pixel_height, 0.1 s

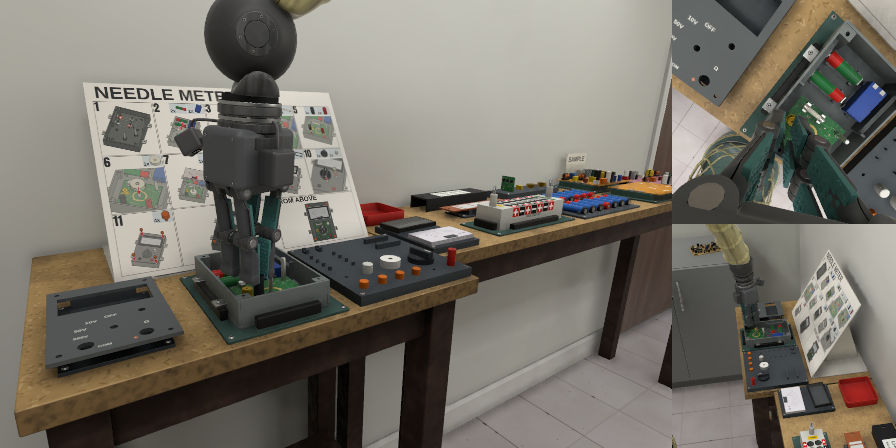R -96 165 450, -6 100 4, 57 0 82, 10. Camera 219, 0 26 97, 100 -2 0

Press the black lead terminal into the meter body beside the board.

R247265048501500500490
